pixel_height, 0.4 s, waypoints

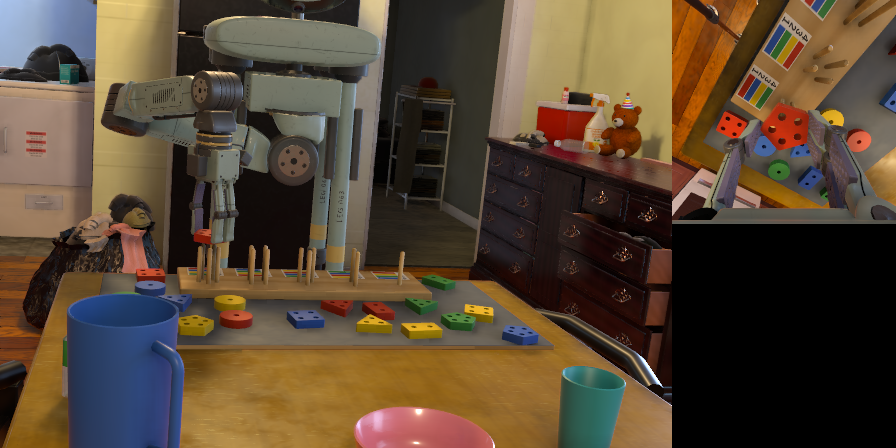R -201 327 1463, 0 100 0, 75 0 -66, 57. Base. Camera 451, 2 20 98, 100 -8 0

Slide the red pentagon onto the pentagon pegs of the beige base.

R208240102500500500492
